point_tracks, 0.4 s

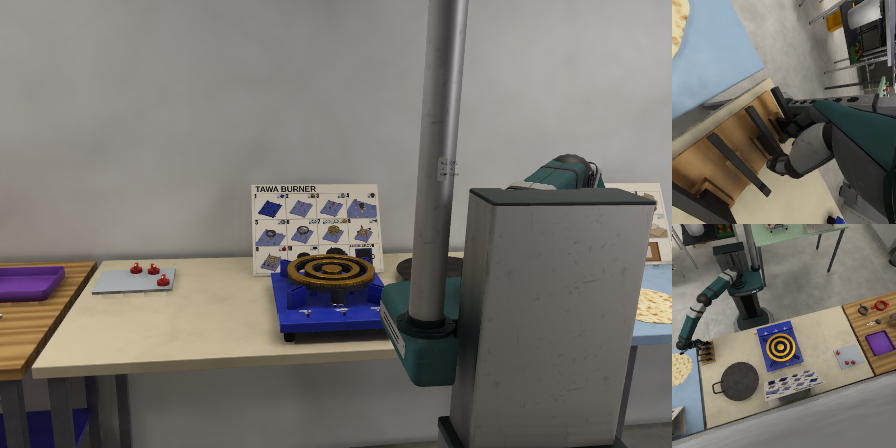R 625 192 1556, -46 75 48, 13 59 -80, 16, tips 15 25 125, 15 69 125, 6 43 74. Base. Camera 1464, 3 -97 -26
0: (600.4, 262.8, 1.499)
1: (567.1, 290.7, 1.570)
2: (573.2, 300.0, 1.541)
3: (0.015, 0.025, 0.125)
4: (0.015, 0.069, 0.125)
5: (0.006, 0.043, 0.074)
base: (0.000, 0.000, 0.000)

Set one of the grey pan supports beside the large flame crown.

0: (600.1, 265.5, 1.500)
1: (566.7, 293.0, 1.572)
2: (572.9, 302.5, 1.543)
